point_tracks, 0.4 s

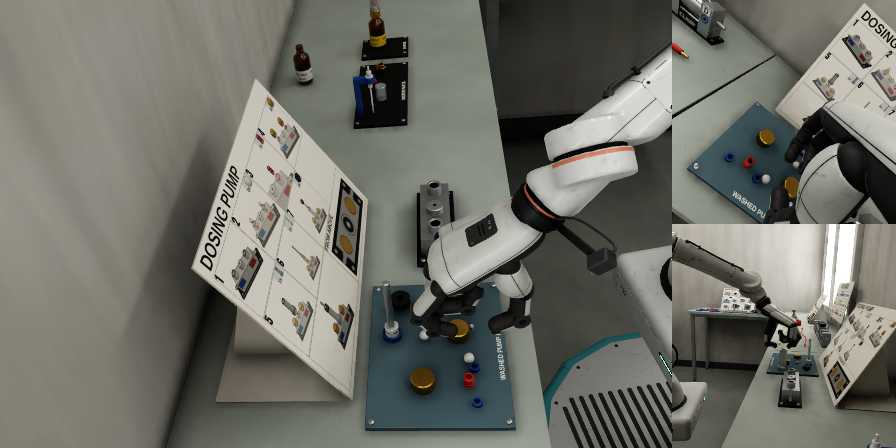R 181 144 921, 14 75 65, -99 11 8, 21, tips 24 37 154, 24 96 156, 9 62 106, -14 57 94, -30 55 85. Camera 793, -14 -75 -65
0: (471.0, 267.8, 0.843)
1: (487.6, 330.2, 0.920)
2: (456.1, 333.3, 0.923)
3: (0.024, 0.037, 0.154)
4: (0.024, 0.096, 0.156)
5: (0.009, 0.062, 0.106)
6: (-0.014, 0.057, 0.094)
7: (-0.030, 0.055, 0.085)

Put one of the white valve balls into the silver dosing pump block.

0: (470.9, 279.8, 0.859)
1: (486.4, 340.3, 0.935)
2: (455.5, 343.0, 0.939)
4: (0.024, 0.097, 0.157)
6: (-0.014, 0.057, 0.095)
